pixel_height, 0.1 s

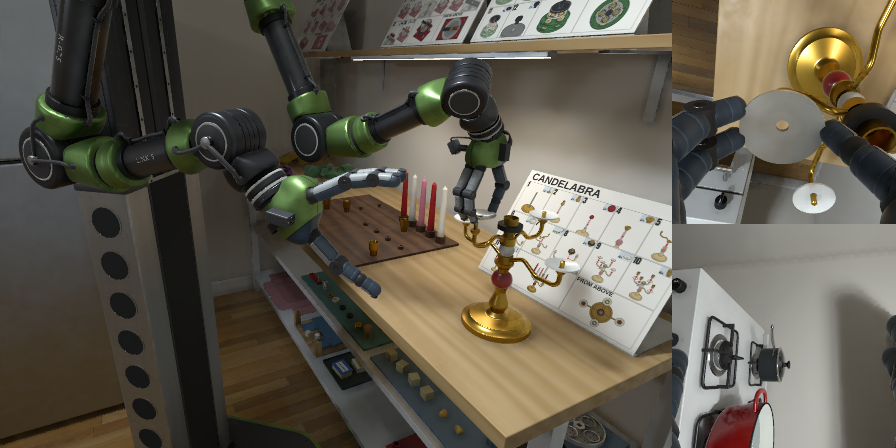R 52 193 470, 90 14 -42, 13 -99 -6, 126, tips 0 -75 146, 12 74 147, -12 74 147. L 277 264 763, 1 100 -3, 84 1 55, 48, tips 0 33 145, 12 -32 147, -12 -33 146. Base. Camera 535, 0 36 93, 100 0 0

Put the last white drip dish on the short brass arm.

R378234342500500500500t500500500i500500500m500500500 L477212267500500500485t500493499i500507499m500507499 B500500500
